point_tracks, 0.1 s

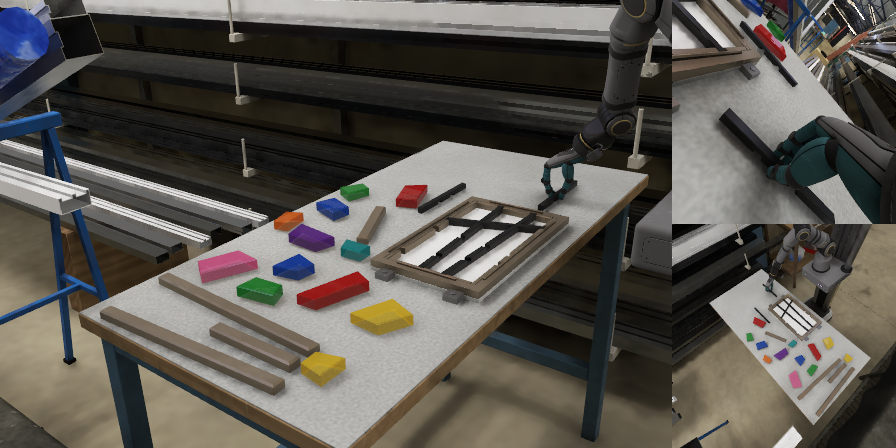R 497 -68 1538, 4 92 40, -77 -22 60, 7, tips 13 29 105, 18 49 106, 3 49 106. Base. Camera 575, -4 -92 -39
0: (560.3, 141.4, 1.490)
1: (561.4, 194.0, 1.530)
2: (549.8, 191.7, 1.546)
3: (0.013, 0.029, 0.105)
4: (0.018, 0.049, 0.106)
5: (0.003, 0.049, 0.106)
base: (0.000, 0.000, 0.000)

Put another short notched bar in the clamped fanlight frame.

0: (560.4, 142.4, 1.491)
1: (560.3, 194.7, 1.532)
2: (551.8, 193.0, 1.544)
3: (0.014, 0.044, 0.100)
4: (0.017, 0.037, 0.103)
5: (0.003, 0.044, 0.103)
